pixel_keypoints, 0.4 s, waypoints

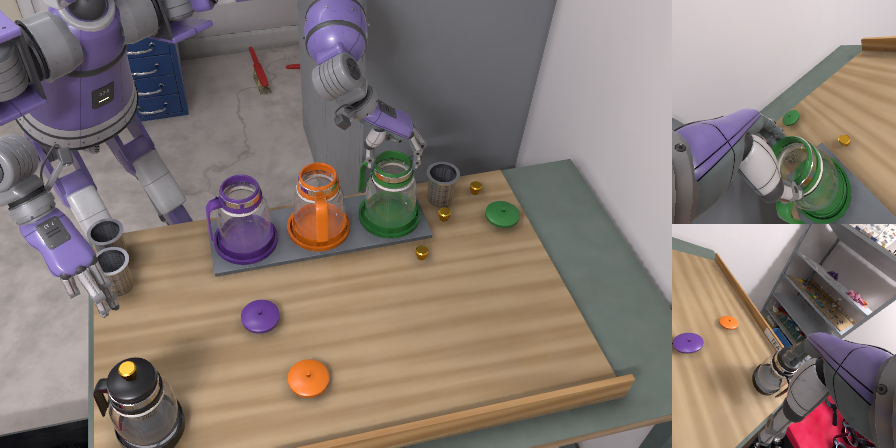R -382 94 1100, 1 67 74, 68 54 -49, 96, tips 15 -10 124, 24 104 125, 6 104 125, -10 40 66. L 109 -121 1394, 1 69 73, -100 6 -5, 67, tips 16 -8 124, 24 -91 125, 6 -89 125, -10 -43 55. Base. Camera 1125, 0 -67 -74

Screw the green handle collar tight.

R233513499t500500500i500500500m500500500r500500500 L559339505540400517571423494t505444480i496535495m500528493r500500500 B500500500
